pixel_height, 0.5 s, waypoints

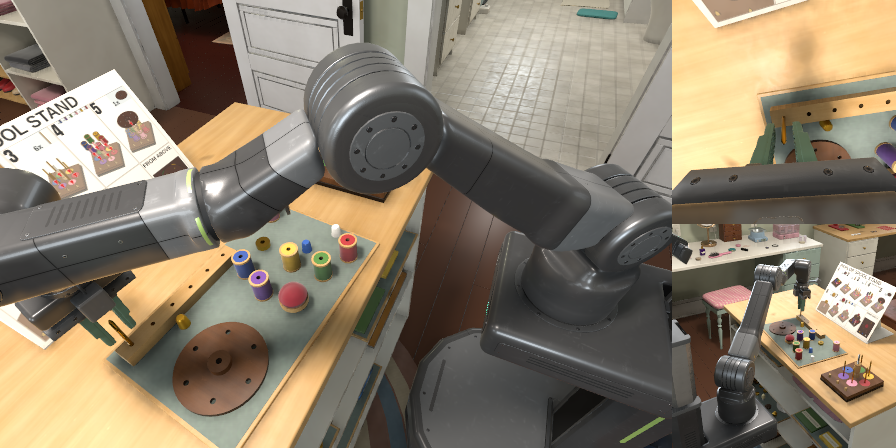R -343 463 269, 0 100 0, 58 0 81, 22. Base. Camera 541, -5 71 70, 100 6 0

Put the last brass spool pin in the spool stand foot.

R118330072500500500478 B500500500
